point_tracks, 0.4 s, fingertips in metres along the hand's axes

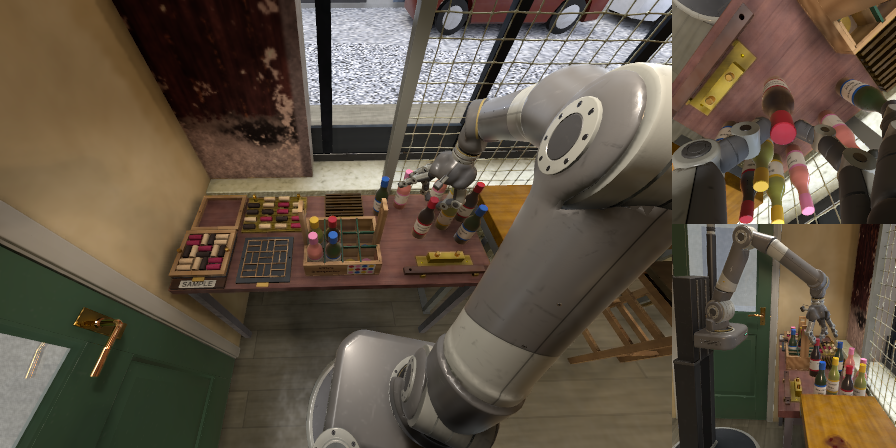R 306 -76 763, -7 53 84, -68 -64 35, 20, tips 0 -24 174, 30 107 171, 0 19 177, -30 108 170. Base. Camera 1664, 0 -60 -80
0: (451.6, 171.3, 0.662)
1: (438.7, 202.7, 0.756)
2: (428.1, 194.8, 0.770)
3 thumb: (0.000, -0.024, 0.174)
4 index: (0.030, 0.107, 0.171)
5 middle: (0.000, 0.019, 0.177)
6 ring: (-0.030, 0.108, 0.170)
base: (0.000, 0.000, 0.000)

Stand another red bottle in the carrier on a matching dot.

0: (422.5, 151.5, 0.641)
1: (411.1, 185.0, 0.738)
2: (404.1, 180.5, 0.746)
3 thumb: (0.000, 0.009, 0.157)
4 index: (0.030, 0.101, 0.174)
5 middle: (0.000, -0.029, 0.146)
6 ring: (-0.030, 0.098, 0.175)
